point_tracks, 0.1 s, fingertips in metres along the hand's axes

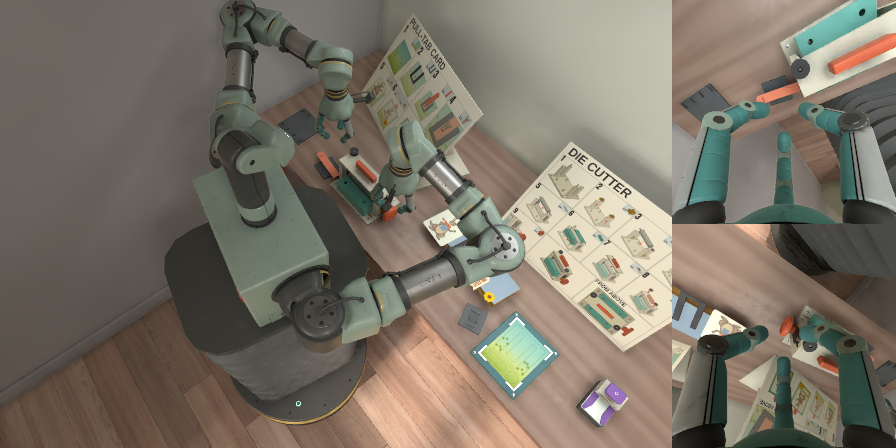R 148 -59 1089, -1 47 88, -61 -70 37, 42, tips 0 -29 147, 25 14 147, -25 14 147. L 3 -260 1208, 2 49 87, 65 66 -38, 39, tips 0 27 147, 24 -14 146, -24 -14 147. Base. Camera 1110, -1 -49 -87
0: (398.8, 173.7, 0.983)
1: (400.3, 208.5, 1.078)
2: (384.4, 192.1, 1.101)
3 thumb: (0.000, -0.029, 0.147)
4 index: (0.025, 0.014, 0.147)
5 middle: (-0.025, 0.014, 0.147)
10: (335.4, 100.8, 1.104)
11: (342.8, 138.1, 1.197)
12: (329.3, 126.1, 1.219)
13 thumb: (0.000, 0.027, 0.147)
14 index: (0.024, -0.014, 0.146)
15 middle: (-0.024, -0.014, 0.147)
base: (0.000, 0.000, 0.000)

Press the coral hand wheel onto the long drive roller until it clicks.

0: (397.9, 174.8, 0.983)
1: (400.2, 210.1, 1.076)
2: (384.3, 194.0, 1.100)
4 index: (0.025, 0.015, 0.147)
5 middle: (-0.026, 0.015, 0.147)
10: (335.5, 100.8, 1.104)
11: (342.9, 138.0, 1.197)
12: (329.4, 126.1, 1.220)
13 thumb: (0.000, 0.028, 0.147)
14 index: (0.024, -0.015, 0.146)
base: (0.000, 0.000, -0.001)
